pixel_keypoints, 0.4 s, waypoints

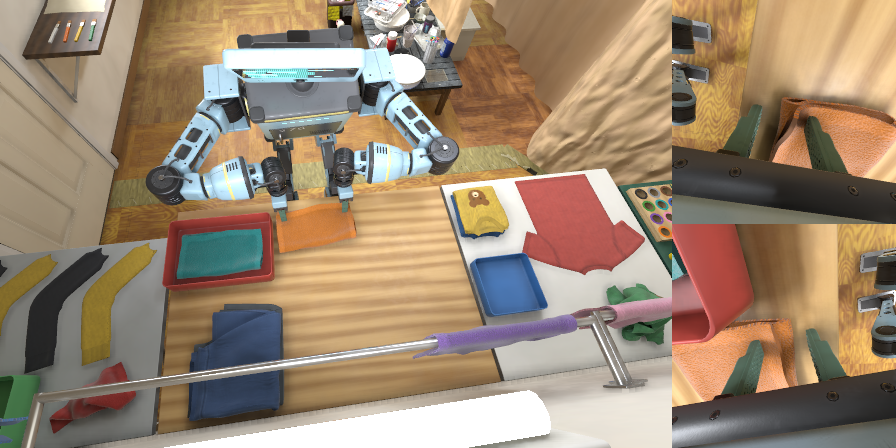R -194 -44 1169, 1 58 81, -17 -80 58, 49. L 27 -77 1190, 1 58 82, 18 80 -57, 49. Base. Camera 1835, 2 -43 -90

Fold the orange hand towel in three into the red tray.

R441450503447493503446475499 L506437502508479502505462498 B500500500
